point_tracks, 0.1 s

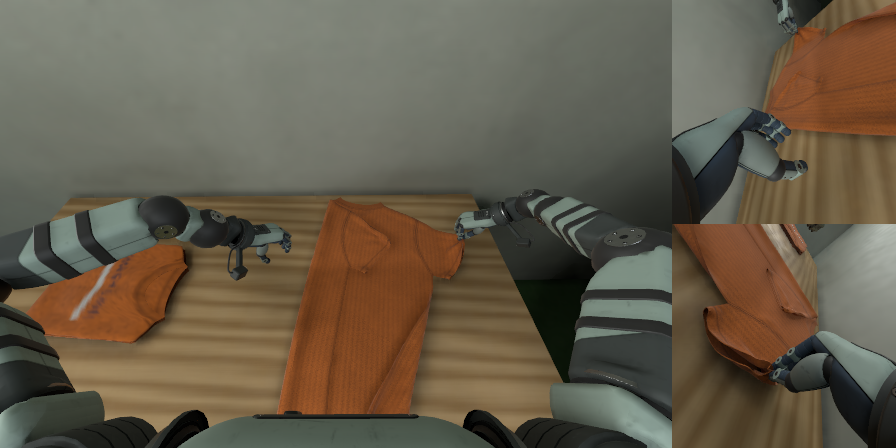R 381 38 755, -1 56 83, -97 -21 13, 0, tips 12 33 104, 18 42 106, 4 36 104, -11 39 102. L -148 74 618, 1 61 79, -77 51 -39, 40, tips 12 -13 105, 18 -66 106, 3 -66 105, -11 -66 102. Base. Head 0 52. Camera 685, 0 -61 -79
0: (479.9, 212.1, 0.655)
1: (463.7, 236.2, 0.754)
2: (456.9, 234.8, 0.756)
3: (0.012, 0.033, 0.104)
4: (0.018, 0.042, 0.106)
5: (0.004, 0.036, 0.104)
6: (-0.011, 0.039, 0.102)
10: (264.4, 223.3, 0.523)
11: (265.2, 259.7, 0.606)
12: (285.8, 246.2, 0.630)
13: (0.012, -0.013, 0.105)
14: (0.018, -0.066, 0.106)
15: (0.003, -0.066, 0.105)
16: (-0.011, -0.066, 0.102)
base: (0.000, 0.000, 0.000)
head: (-0.001, 0.906)

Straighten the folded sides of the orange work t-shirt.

0: (479.1, 207.4, 0.643)
1: (462.7, 232.6, 0.741)
2: (455.8, 231.2, 0.744)
3: (0.019, 0.072, 0.078)
4: (0.015, 0.017, 0.091)
5: (0.005, 0.026, 0.097)
10: (264.3, 223.4, 0.523)
11: (265.1, 259.8, 0.606)
12: (285.8, 246.3, 0.630)
14: (0.018, -0.065, 0.106)
15: (0.003, -0.065, 0.105)
head: (0.002, 0.907)
